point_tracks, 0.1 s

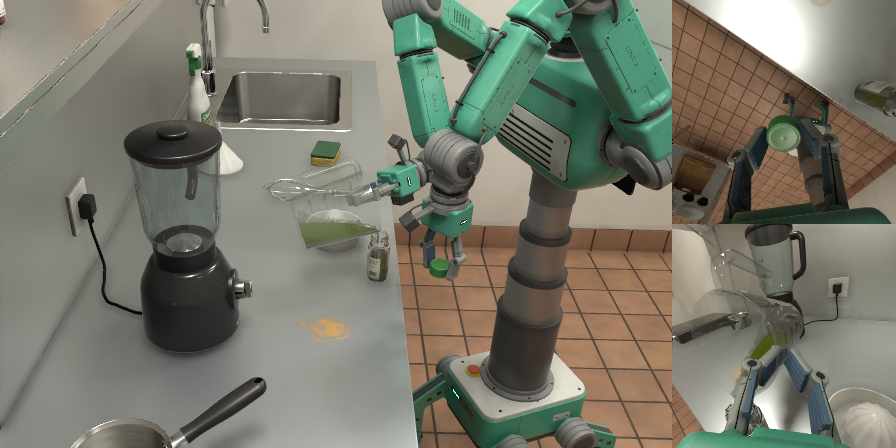R 36 -48 1372, -82 36 -44, -50 -9 86, 6. L 187 76 1258, -2 86 51, -69 -38 62, 38. Camera 807, 2 -86 -51
0: (401.8, 177.7, 1.425)
1: (357.1, 198.5, 1.361)
2: (350.1, 197.7, 1.383)
10: (446.5, 207.0, 1.197)
11: (427.2, 258.8, 1.276)
12: (452.7, 272.6, 1.240)

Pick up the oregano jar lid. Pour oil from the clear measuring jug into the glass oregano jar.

0: (401.8, 177.8, 1.426)
1: (356.6, 198.1, 1.363)
2: (350.8, 197.5, 1.381)
10: (446.5, 207.0, 1.197)
11: (429.3, 259.9, 1.273)
12: (450.6, 271.4, 1.243)
